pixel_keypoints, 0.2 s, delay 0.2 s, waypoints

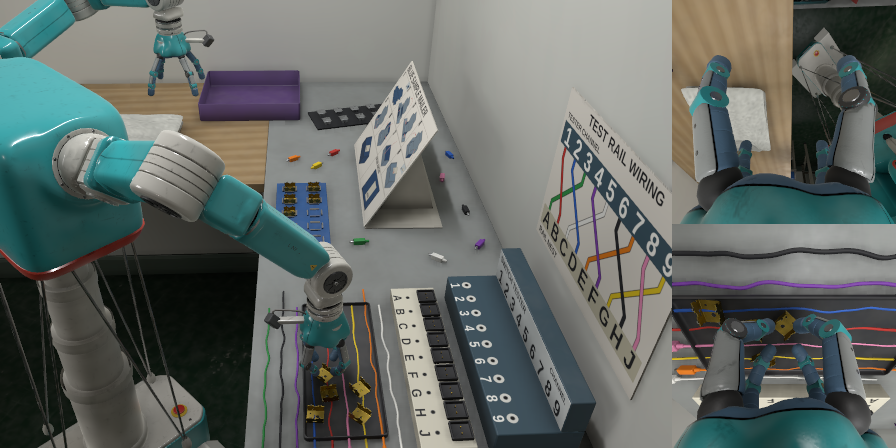R -20 246 1087, -2 82 58, 67 -42 61, 31, tips 0 -22 123, 23 0 123, 0 22 123, -22 0 123. L -390 -346 1501, -2 82 58, 73 41 -55, 126, tips 0 73 123, 73 0 123, 0 -73 123, -73 0 123. Base. Camera 870, 2 -81 -58

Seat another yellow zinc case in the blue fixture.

R488634503478720503497695503t500502500i500500500m500500500r500500500 L335216500 B499500500
